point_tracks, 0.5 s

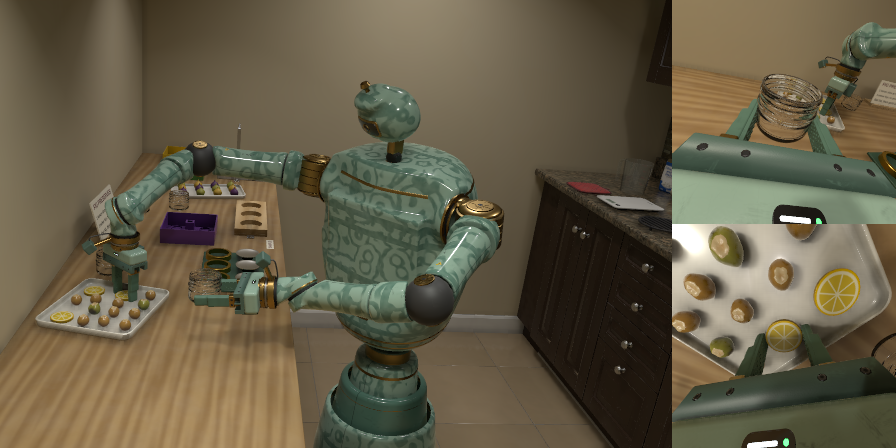R -510 165 1570, -10 94 33, -79 -27 55, 48. L -277 145 1365, -100 1 5, 4 -33 94, 63. Base. Camera 1596, 10 -94 -32
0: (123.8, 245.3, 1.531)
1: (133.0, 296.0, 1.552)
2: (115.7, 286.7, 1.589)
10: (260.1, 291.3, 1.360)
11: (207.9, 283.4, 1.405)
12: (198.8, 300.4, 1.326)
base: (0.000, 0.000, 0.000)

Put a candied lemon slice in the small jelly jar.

0: (124.1, 242.5, 1.529)
1: (132.8, 293.2, 1.550)
2: (116.3, 284.3, 1.586)
10: (260.2, 291.3, 1.360)
11: (207.4, 284.3, 1.400)
12: (199.4, 299.2, 1.331)
